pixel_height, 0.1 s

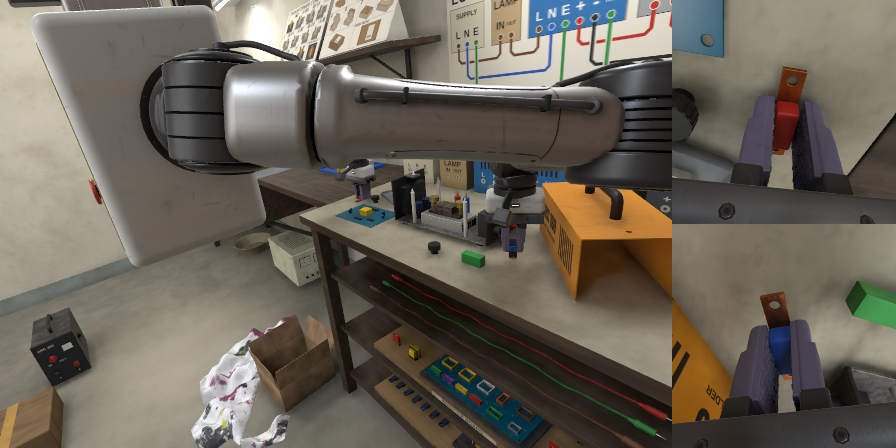R 291 342 625, 0 100 0, -92 0 40, 13. L 34 379 1184, 0 100 0, -59 0 80, 17. Base. Camera 395, -6 37 93, 99 16 0

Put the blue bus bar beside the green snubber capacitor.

R513255024500499500488 L362194016 B500500500
